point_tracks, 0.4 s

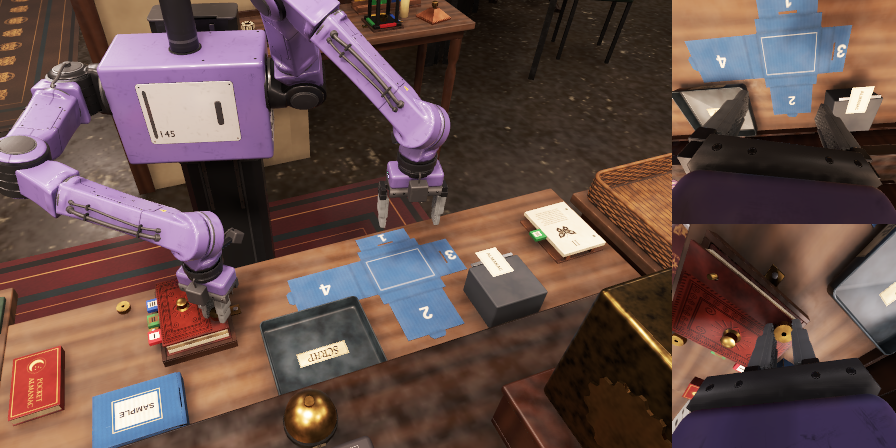R -231 169 968, 0 72 69, 95 23 -24, 24. L 142 -13 976, 0 72 69, 100 -5 5, 94. Base. Camera 869, 0 -72 -69
0: (204.2, 269.8, 0.885)
1: (205.4, 307.5, 0.973)
2: (225.6, 313.6, 0.963)
10: (414.6, 167.2, 0.893)
11: (436.7, 214.9, 0.979)
12: (378.9, 217.9, 0.973)
base: (0.000, 0.000, 0.000)

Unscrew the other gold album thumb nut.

0: (204.3, 270.0, 0.885)
1: (210.8, 309.4, 0.970)
2: (220.2, 311.9, 0.966)
10: (414.6, 167.3, 0.893)
11: (436.8, 214.9, 0.979)
12: (379.0, 217.9, 0.973)
